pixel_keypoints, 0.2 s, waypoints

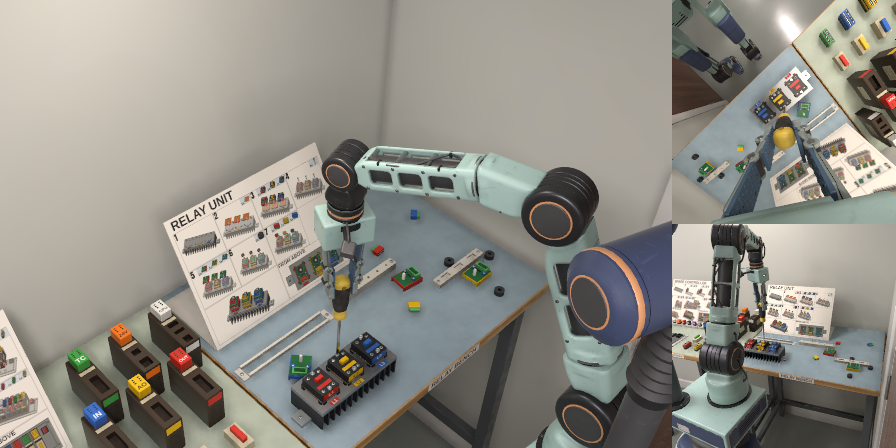R 10 112 1563, -3 74 67, -95 19 -26, 31. Base. Camera 1382, 4 -76 -65

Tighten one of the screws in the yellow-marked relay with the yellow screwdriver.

R507522503514588503494596503 B500500500
